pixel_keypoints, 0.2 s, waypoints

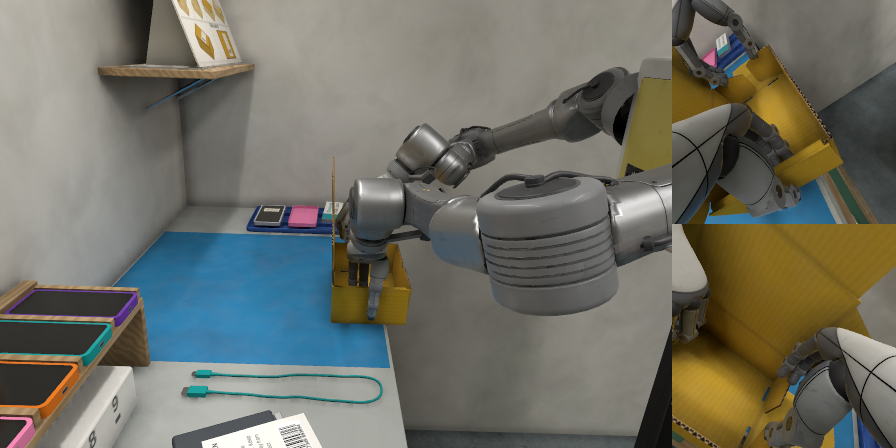R 64 34 1037, -5 94 35, -100 -3 -7, 55, tips 13 15 134, 25 86 135, 6 86 134, -11 87 131. L 63 151 874, -3 98 18, 6 18 -98, 25, tips 15 -28 134, 25 -70 136, 6 -70 135, -11 -68 131. Base. Camera 1316, 3 -94 -34

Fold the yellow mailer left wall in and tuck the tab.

R532446503547527503510526503t500500500i500500500m500506503r500500500 L535527498534627507532619489t501496499i500506499m500500500r500501500 B500500500
